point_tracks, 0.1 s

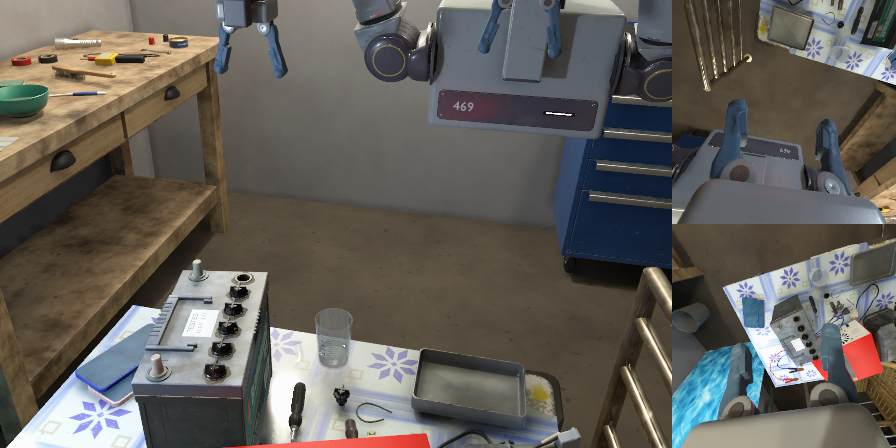R -120 -220 849, -1 88 48, 97 12 -20, 72. L 236 -230 781, -1 88 48, -97 -12 20, 72. Base. Camera 699, 1 -88 -48
0: (244.0, -26.5, 0.792)
1: (218.9, 63.4, 0.859)
2: (281.0, 67.8, 0.840)
10: (534.1, -58.1, 0.723)
11: (482.1, 42.3, 0.790)
12: (556.0, 46.6, 0.772)
base: (0.000, 0.000, 0.000)

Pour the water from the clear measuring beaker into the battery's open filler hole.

0: (239.9, -6.2, 0.801)
1: (224.7, 81.7, 0.877)
2: (282.6, 83.7, 0.846)
10: (534.2, -58.4, 0.723)
11: (482.1, 42.1, 0.790)
12: (556.1, 46.4, 0.771)
